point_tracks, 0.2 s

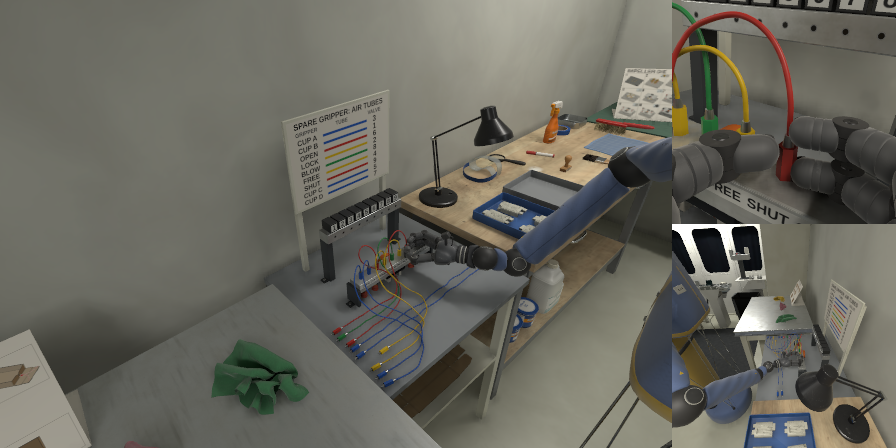R 247 77 1379, -88 -13 45, 44 -56 70, 7, tips 0 -15 158, 15 13 159, -15 16 161. Base. Camera 941, -7 -84 -54
0: (439.2, 250.3, 1.325)
1: (403.8, 247.2, 1.370)
2: (406.2, 242.7, 1.388)
3: (0.000, -0.015, 0.158)
4: (0.015, 0.013, 0.159)
5: (-0.015, 0.016, 0.161)
base: (0.000, 0.000, 0.000)

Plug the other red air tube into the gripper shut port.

0: (444.8, 250.3, 1.315)
1: (408.6, 248.3, 1.357)
2: (411.8, 242.0, 1.383)
3: (0.000, -0.020, 0.158)
4: (0.015, 0.021, 0.160)
5: (-0.015, 0.019, 0.160)
